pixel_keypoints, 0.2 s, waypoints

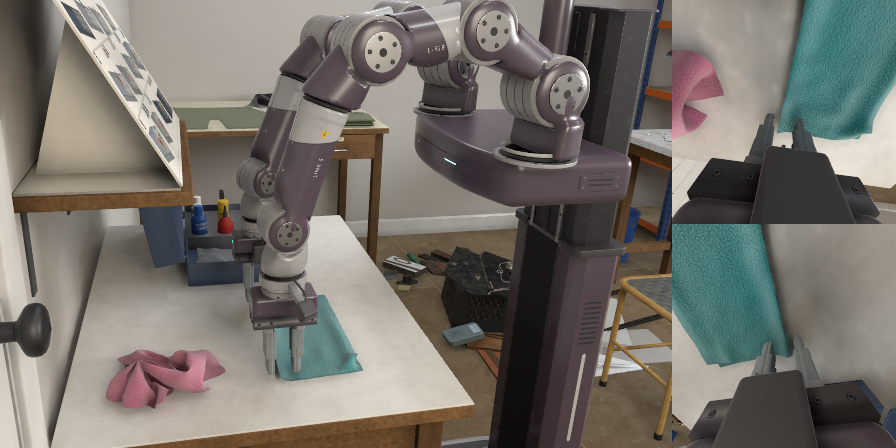R -143 129 1222, -4 94 34, -97 5 -24, 28. L -82 213 1005, -3 94 35, 97 -6 25, 28. Base. Camera 574, 3 -94 -35

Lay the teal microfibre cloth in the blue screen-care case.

R422497495436586495407589494 L445583493463686494429692493 B500500500
